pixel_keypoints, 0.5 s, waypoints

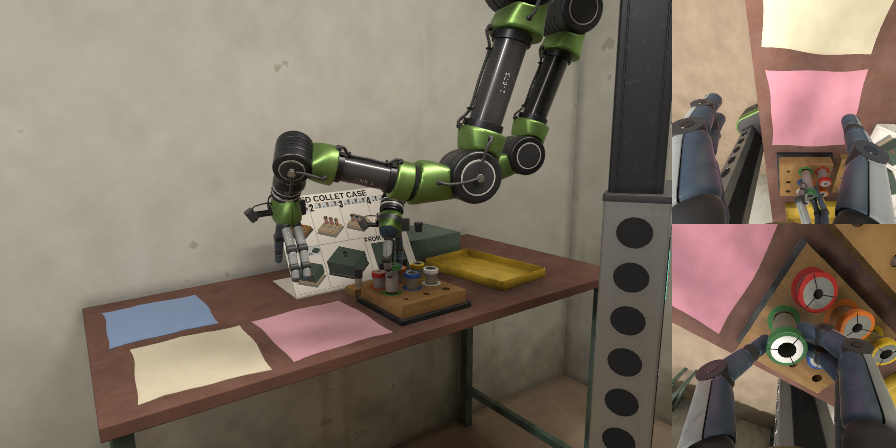R 141 115 1242, 4 98 20, 32 -20 93, 26, tips 0 -21 144, 12 22 146, -12 22 146. L -97 84 1017, 4 98 20, -40 -16 90, 126, tips 0 75 145, 12 -74 147, -12 -74 147. Base. Camera 474, -4 -98 -20

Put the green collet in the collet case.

R553505503553577508556571497t500511496i500489497m500491497 L449474500 B500500500
